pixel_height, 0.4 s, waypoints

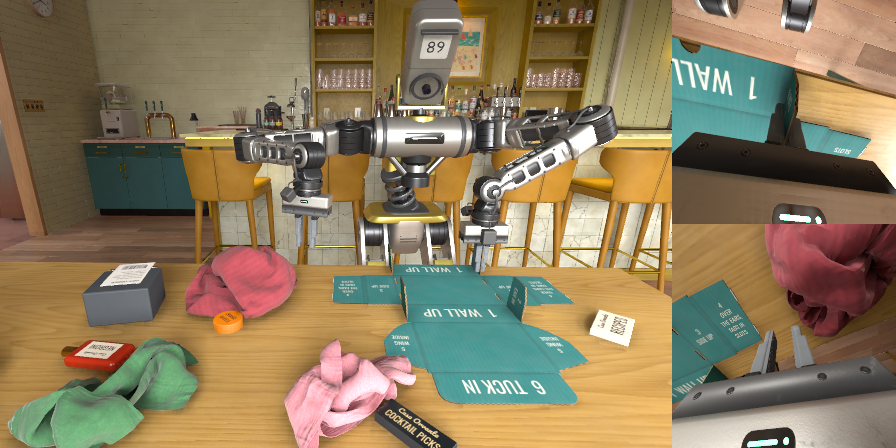R -74 292 832, -6 100 1, -97 -6 22, 22. L 379 381 887, 0 100 0, 100 0 -2, 2. Base. Camera 402, 0 28 96, 100 0 0

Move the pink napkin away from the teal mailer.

R309242112497501500506 L478266021500500500498 B500500500
